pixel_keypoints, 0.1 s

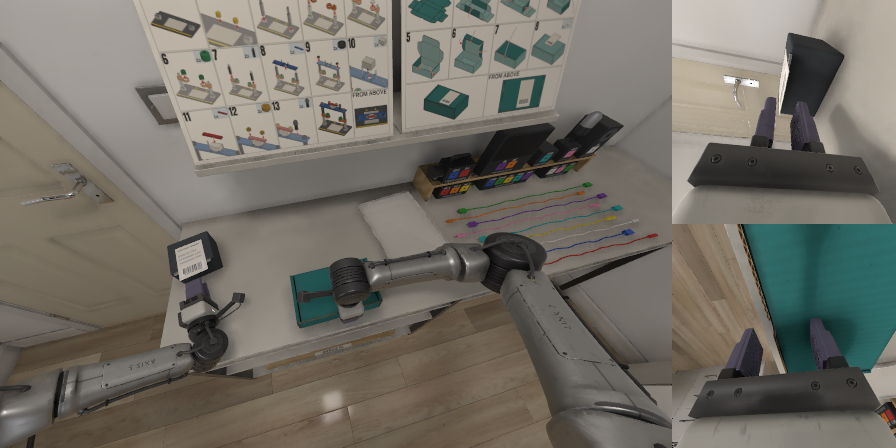R 25 215 591, -1 58 81, -26 -79 56, 60. L -382 174 616, -48 -70 52, 0 60 80, 22. Base. Head -14 54. Camera 675, 0 -59 -81

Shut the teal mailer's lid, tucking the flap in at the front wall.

R511597505512641507504601500 L369654501365596500357588500 B500500500
